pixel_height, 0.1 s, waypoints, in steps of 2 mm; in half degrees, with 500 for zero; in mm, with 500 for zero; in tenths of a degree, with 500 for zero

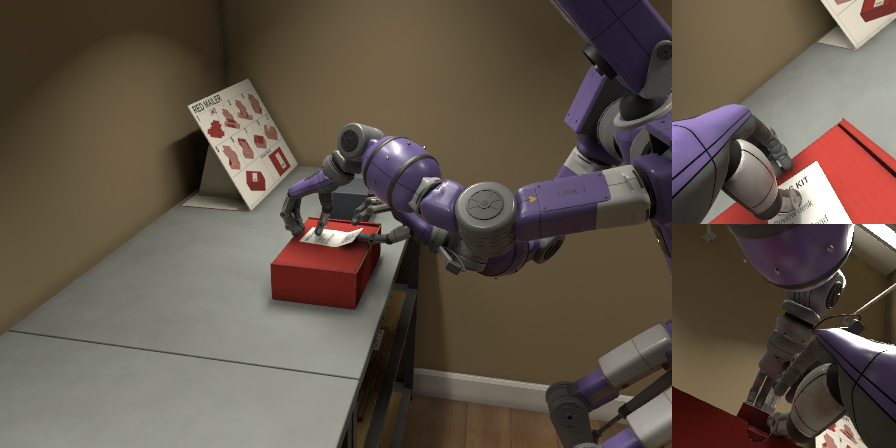R 49 481 1169, -93 34 14, -32 -94 14, 19, tips 15 29 124, 21 63 126, 4 64 126, -13 64 122. L -54 494 1205, -5 100 2, 94 5 -34, 23, tips 15 -28 124, 21 -66 125, 4 -66 125, -12 -67 122. Base. Camera 1385, 0 37 93, 100 0 0

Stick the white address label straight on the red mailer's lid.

R362227453500500500501t501499501i500499500m500499500r500500500 L308228444499500500501t500501500i500501500m500499500r500500500 B500500500
